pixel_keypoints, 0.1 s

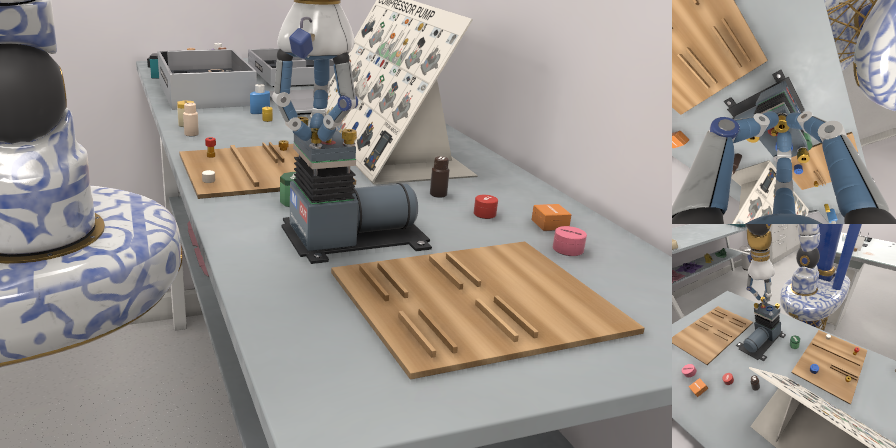R -26 -118 864, -3 92 39, -78 -27 57, 13, tips 0 -16 145, 9 6 147, -14 9 145. Base. Camera 406, 3 -92 -40

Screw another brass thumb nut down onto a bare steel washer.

R482206501488356510472355492t500507497i484487488m500500500
